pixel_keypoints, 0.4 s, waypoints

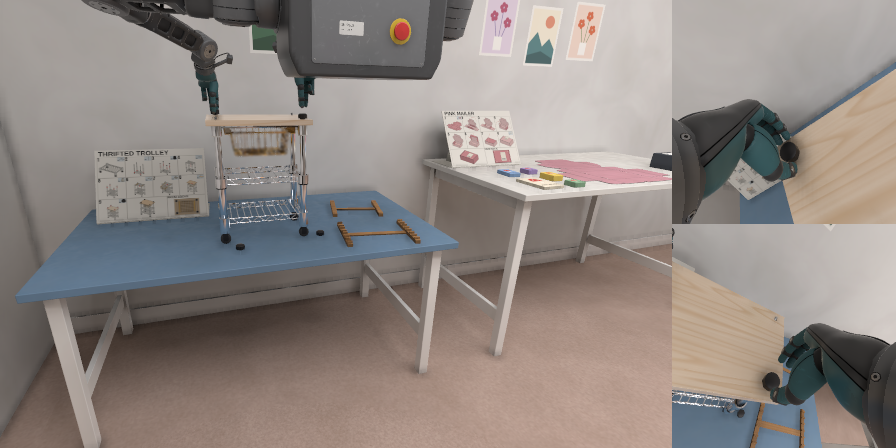R -111 -401 1254, -2 94 34, 0 -34 94, 42, tips 14 19 125, 24 75 125, 6 75 125, -10 40 66. L -435 -411 1348, -1 94 34, 27 33 -90, 37, tips 15 -20 124, 24 -73 126, 7 -73 126, -10 -40 66. Base. Camera 529, 2 -94 -34

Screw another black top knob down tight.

R465260500465319496467318504t500500500i500500500m500501500r500500499 L374273500386328510371326492t500500500i500500500m500500500r500500500 B500500500
